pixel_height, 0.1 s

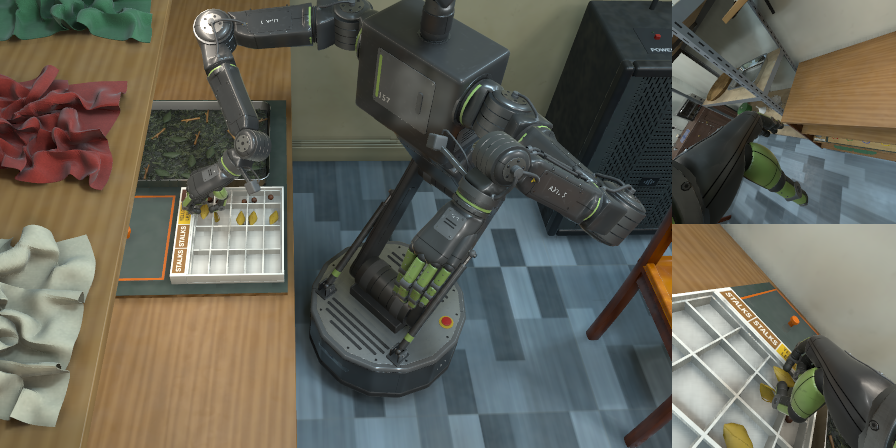R -258 1190 1020, -13 99 -1, -95 -13 -28, 8, tips 17 30 107, 18 62 109, 6 44 68, -10 41 61, -21 40 55. L 182 846 616, 0 100 0, 73 0 69, 96, tips 15 12 123, 21 -106 124, 4 -106 125, -13 -107 122, -28 -104 102. Base. Camera 1231, 4 77 64, 100 -5 0

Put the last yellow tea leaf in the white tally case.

R203212039500500500496t499502498i501495498m500500501r500500500l500500500 L424270384500500500500 B500500500
